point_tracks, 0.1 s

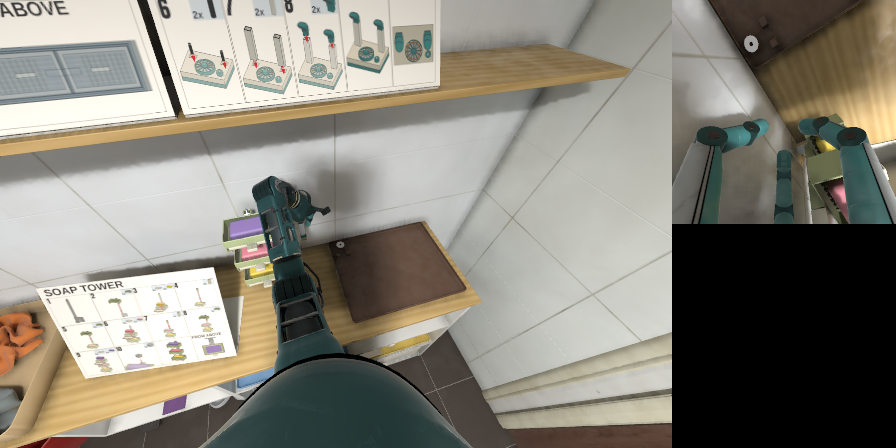R -118 15 816, -1 58 81, -69 59 -43, 42, tips 0 -29 152, 25 15 153, -25 14 153. Base. Head 1 49. Camera 1614, 0 -66 -75
0: (295.7, 204.4, 0.718)
1: (306.7, 222.0, 0.829)
2: (293.1, 232.8, 0.802)
3: (0.000, -0.029, 0.152)
4: (0.025, 0.015, 0.153)
5: (-0.025, 0.014, 0.153)
base: (0.000, 0.000, 0.000)
head: (0.017, 0.850)

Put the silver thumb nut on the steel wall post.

0: (296.5, 209.6, 0.735)
1: (307.3, 226.1, 0.846)
2: (293.9, 236.9, 0.819)
3: (0.000, -0.030, 0.152)
4: (0.026, 0.014, 0.153)
head: (0.020, 0.850)
